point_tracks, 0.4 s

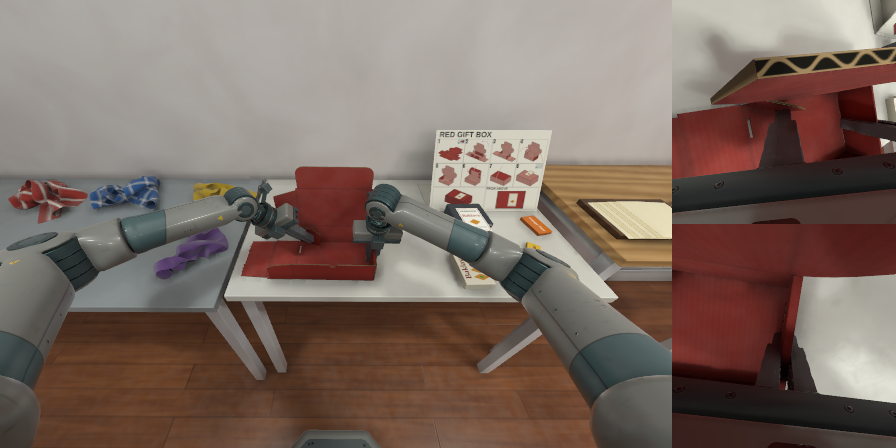R 111 106 785, 0 60 80, 100 2 -2, 9. L -86 46 799, 58 37 73, 81 -39 -44, 0. Base. Head 0 43. Camera 1436, 0 -72 -69
0: (374.8, 235.2, 0.689)
1: (365.5, 256.4, 0.785)
2: (374.6, 256.5, 0.784)
10: (281.0, 223.7, 0.712)
11: (310.7, 236.2, 0.795)
12: (306.0, 238.5, 0.804)
base: (0.000, 0.000, 0.000)
head: (0.006, 0.756)

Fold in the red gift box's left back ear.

0: (374.6, 236.0, 0.691)
1: (366.6, 257.3, 0.787)
2: (373.0, 257.4, 0.786)
10: (279.1, 228.8, 0.676)
11: (310.4, 241.1, 0.759)
12: (305.5, 242.9, 0.769)
